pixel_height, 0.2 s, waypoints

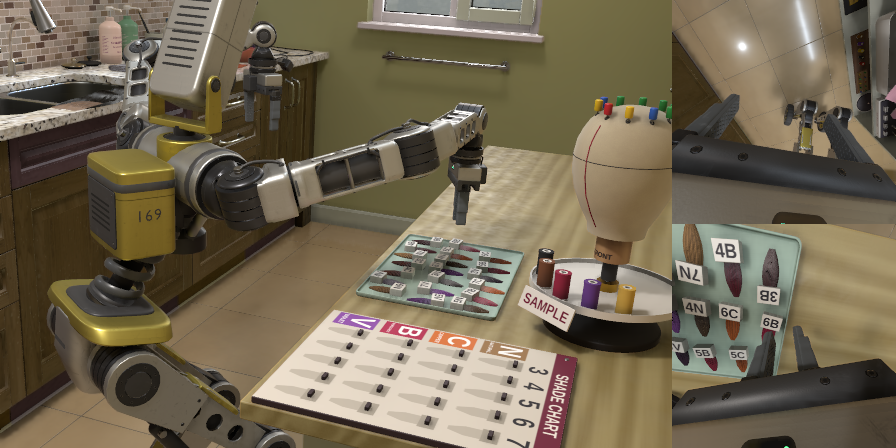R 287 503 1652, 0 100 0, -5 0 100, 24. L -165 388 2005, 0 100 0, 58 0 -82, 110. Base. Camera 568, 2 31 95, 100 -5 0

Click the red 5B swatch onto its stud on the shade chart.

R458216065500500500500 L260120180500500500500 B500500441
